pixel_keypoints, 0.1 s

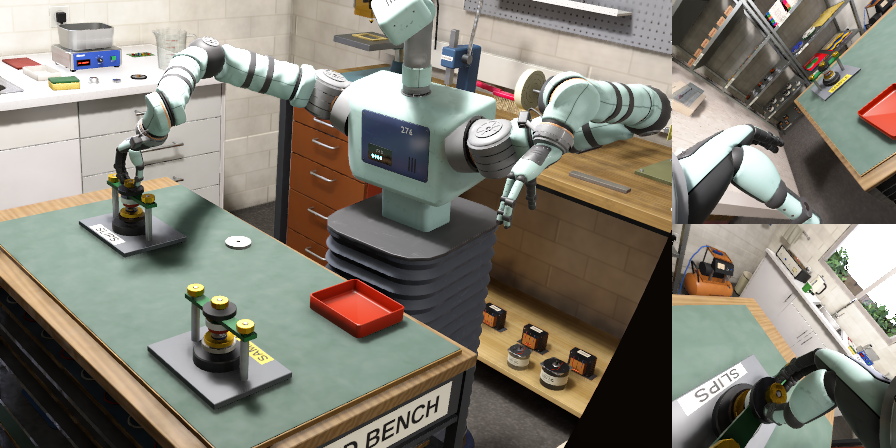R -434 -92 1721, -7 91 40, -79 -30 54, 24, tips 13 22 104, 20 58 105, 6 58 105. L 297 -20 1325, -7 92 40, 64 -26 72, 81, tips 13 10 103, 18 -89 104, 3 -90 105. Camera 767, 7 -92 -40

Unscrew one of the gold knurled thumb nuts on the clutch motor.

R294353500304436503289431497t500504499i500498500m500498500 L692376500
